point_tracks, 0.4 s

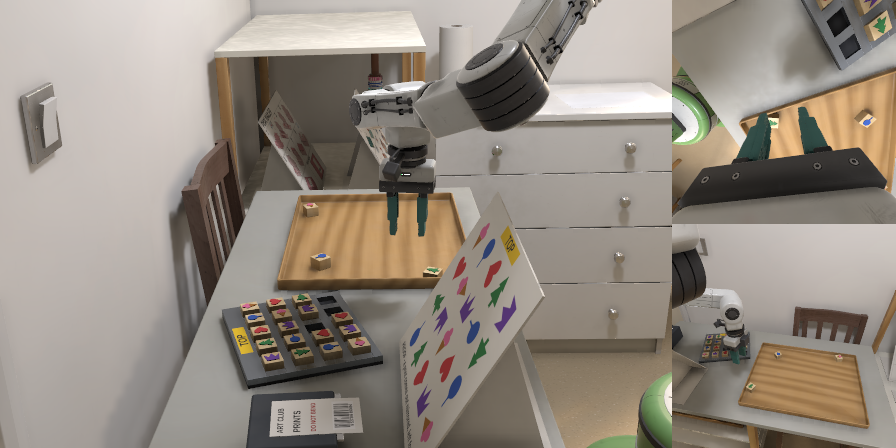R 129 6 1433, 3 93 36, -98 -4 20, 40. Base. Camera 660, -3 -93 -36
0: (406.7, 162.2, 1.390)
1: (423.3, 227.0, 1.427)
2: (390.2, 225.5, 1.439)
base: (0.000, 0.000, 0.000)

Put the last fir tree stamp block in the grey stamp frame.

0: (432.0, 179.9, 1.458)
1: (446.5, 242.5, 1.490)
2: (416.0, 238.4, 1.513)
